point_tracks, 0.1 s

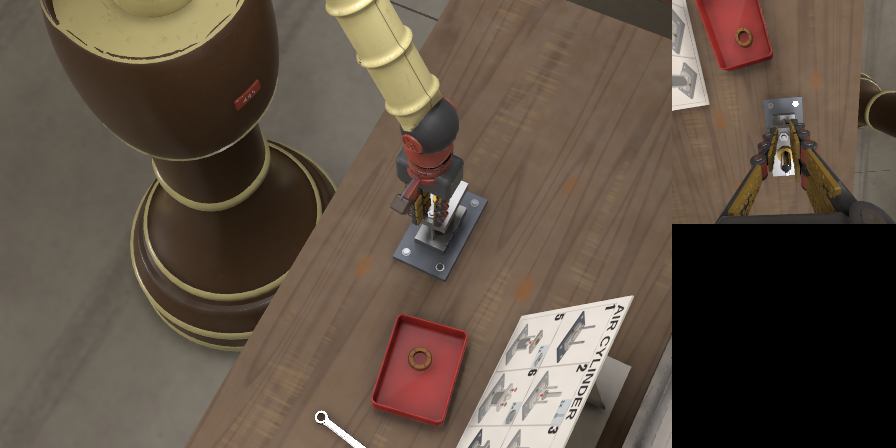R 151 -18 1803, 8 43 90, -86 -43 28, 18. Camera 1767, -8 -43 -90
0: (428.8, 176.8, 1.696)
1: (439.6, 217.1, 1.798)
2: (418.6, 206.8, 1.809)

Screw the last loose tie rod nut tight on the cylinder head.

0: (431.3, 177.3, 1.695)
1: (443.4, 211.9, 1.801)
2: (419.4, 212.8, 1.804)
